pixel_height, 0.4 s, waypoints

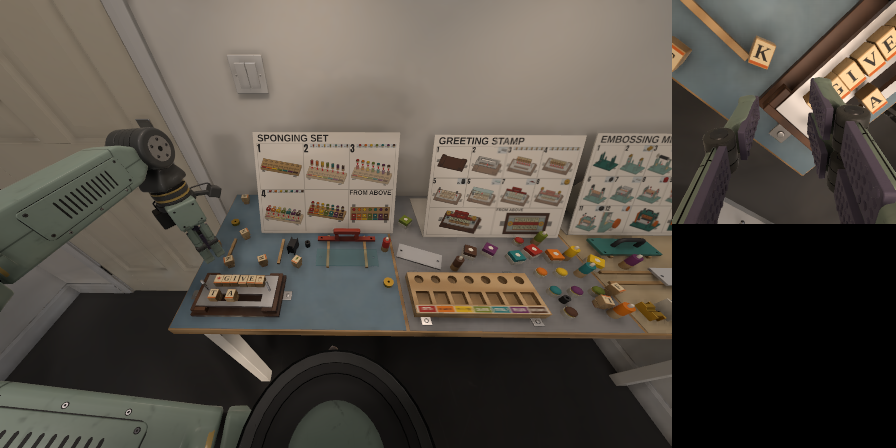R -308 430 336, 10 99 -10, 71 -14 -69, 35. Base. Head 0 46. Camera 540, 0 72 70, 100 0 0

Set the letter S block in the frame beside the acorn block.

R203230104505419514500 B500500500
